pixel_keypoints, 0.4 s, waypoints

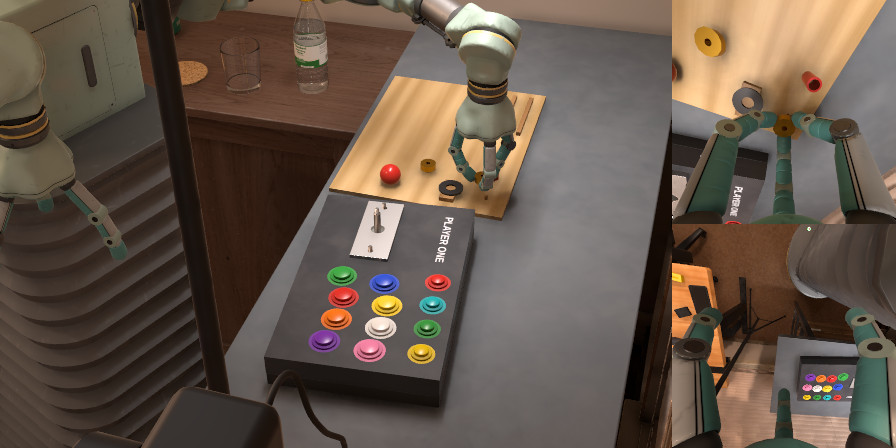R -330 21 1214, 4 79 62, 67 -48 57, 142, tips 0 -82 147, 71 41 147, -71 41 147. L 233 -77 1661, 4 78 62, 83 -37 42, 20, tips 0 19 146, 15 -9 146, -15 -9 146. Base. Camera 1022, -5 -79 -61

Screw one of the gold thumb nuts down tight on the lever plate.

R194398500 L609328471611421472603432473t500493497i490505495m509505496 B500500500
